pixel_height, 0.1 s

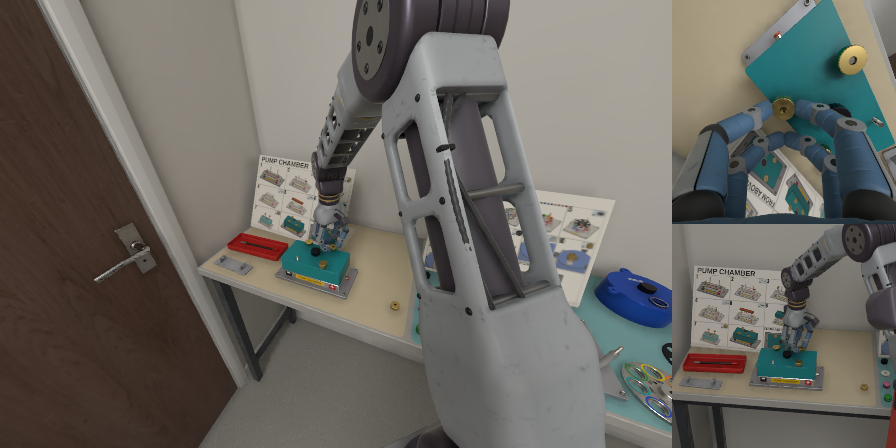R -19 440 569, 0 100 0, -84 0 -54, 19, tips 19 -18 146, 18 17 147, -18 6 142, -18 -6 142. Base. Head -18 33. Camera 541, 0 54 84, 100 0 0

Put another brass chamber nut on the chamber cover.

R330242101500524500485t500517493i500474488m500489494r500511494 B500500500 E501500
